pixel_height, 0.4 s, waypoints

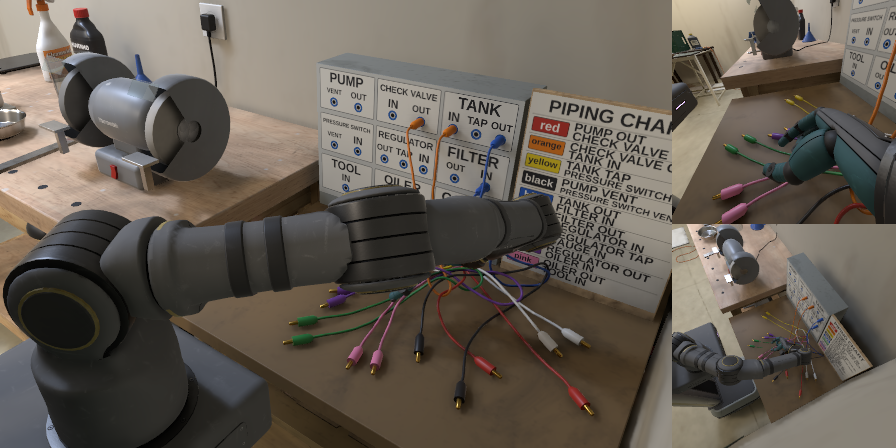R 72 474 619, -67 64 -39, -45 7 89, 17, tips 13 19 105, 13 60 105, 6 36 62. Base. Camera 550, 0 51 86, 100 1 0

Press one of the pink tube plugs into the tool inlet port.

R373308054517438502501t500500500i500500500m500500499 B500500500
